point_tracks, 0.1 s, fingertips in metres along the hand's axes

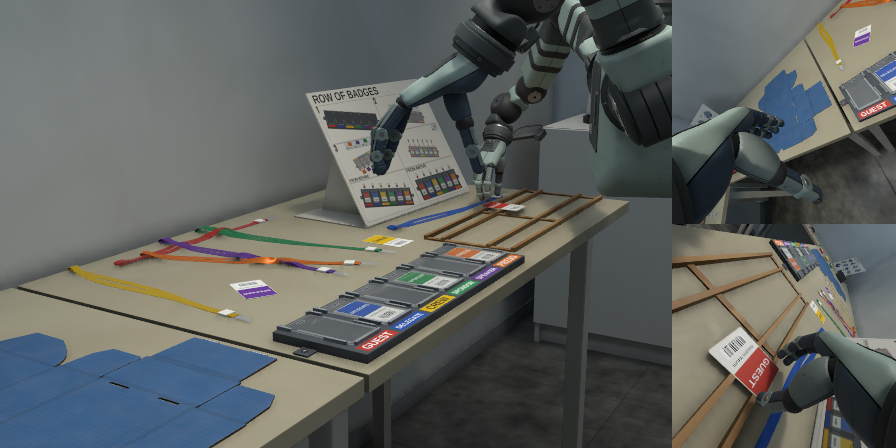R 339 -67 1874, 2 97 22, -57 19 -80, 49, tips 13 9 105, 20 70 106, 5 70 105, -8 34 56. L 98 -63 894, 2 97 24, 98 3 -21, 81, tips 13 10 103, 18 -89 104, 3 -90 105, -11 -90 102. Base. Camera 427, -2 -97 -24
0: (491.4, 137.5, 1.847)
1: (496.9, 189.8, 1.901)
2: (483.3, 194.9, 1.846)
3 thumb: (0.013, 0.009, 0.105)
4 index: (0.020, 0.070, 0.106)
5 middle: (0.005, 0.070, 0.105)
6 ring: (-0.008, 0.034, 0.056)
10: (429.6, 45.0, 0.865)
11: (477.9, 163.4, 0.883)
12: (381.2, 162.0, 0.904)
13 thumb: (0.013, 0.010, 0.103)
14 index: (0.018, -0.089, 0.104)
15 middle: (0.003, -0.090, 0.105)
16 ring: (-0.011, -0.090, 0.102)
base: (0.000, 0.000, 0.000)

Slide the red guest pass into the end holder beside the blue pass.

0: (491.4, 137.6, 1.846)
1: (497.0, 189.8, 1.900)
2: (483.2, 195.2, 1.845)
4 index: (0.020, 0.071, 0.106)
5 middle: (0.006, 0.070, 0.105)
10: (429.7, 45.3, 0.864)
11: (478.2, 163.8, 0.882)
12: (381.3, 162.3, 0.903)
